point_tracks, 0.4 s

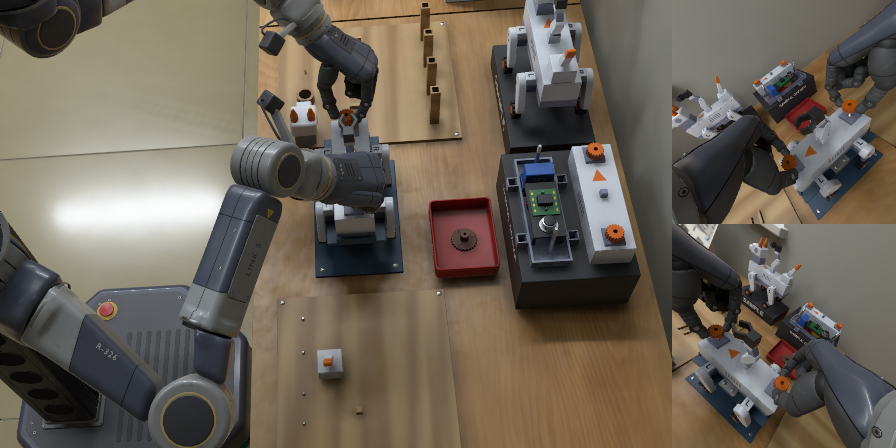R 25 -45 1212, 0 33 94, 96 -28 9, 9, tips 15 30 123, 15 64 124, 6 44 63, -10 43 56, -22 42 51. L 21 -168 1287, 2 70 72, -97 -16 18, 13, tips 16 -24 125, 16 -58 126, 6 -45 65, -10 -42 58, -22 -41 52. Base. Camera 1181, -7 -52 -85
0: (353.5, 157.7, 1.099)
1: (342.4, 194.3, 1.211)
2: (361.8, 188.7, 1.213)
3: (0.015, 0.030, 0.123)
4: (0.015, 0.064, 0.124)
5: (0.006, 0.044, 0.063)
6: (-0.010, 0.043, 0.056)
7: (-0.022, 0.042, 0.051)
10: (348.5, 45.4, 1.201)
11: (338.6, 110.9, 1.290)
12: (359.5, 113.8, 1.284)
13: (0.016, -0.024, 0.125)
14: (0.016, -0.058, 0.126)
15: (0.006, -0.045, 0.065)
16: (-0.010, -0.042, 0.058)
17: (-0.022, -0.041, 0.052)
base: (0.000, 0.000, 0.000)

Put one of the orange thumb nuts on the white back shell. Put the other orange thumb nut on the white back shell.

0: (353.9, 162.0, 1.105)
1: (345.4, 196.6, 1.218)
2: (358.7, 192.7, 1.220)
3: (0.016, 0.041, 0.120)
4: (0.017, 0.053, 0.121)
5: (0.006, 0.045, 0.063)
10: (351.9, 49.9, 1.207)
11: (345.2, 114.7, 1.296)
12: (358.0, 116.6, 1.292)
13: (0.017, -0.031, 0.123)
14: (0.017, -0.051, 0.123)
17: (-0.021, -0.041, 0.052)
